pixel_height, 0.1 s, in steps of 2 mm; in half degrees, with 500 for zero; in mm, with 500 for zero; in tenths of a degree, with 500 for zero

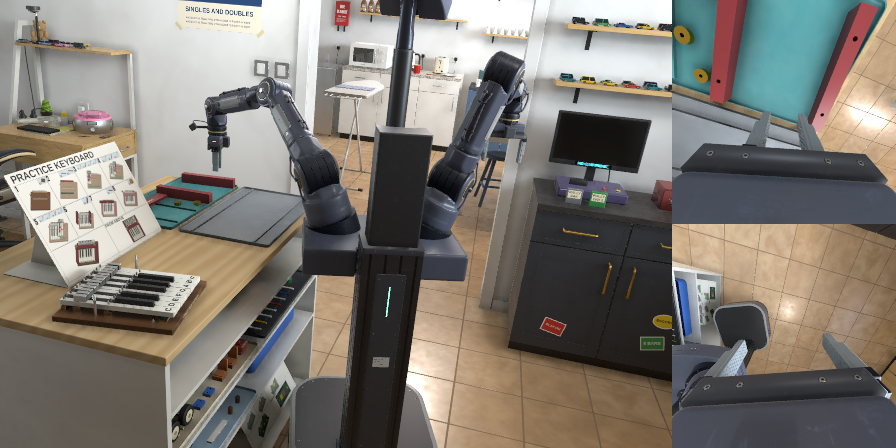R 592 436 1887, 0 100 0, 100 0 5, 110. L -400 589 2069, 0 100 -1, 1 1 100, 38. Base. Camera 1544, 3 35 93, 100 -8 0

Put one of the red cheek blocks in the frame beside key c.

R500157554500500500500 L220163476501511500500 B500500500
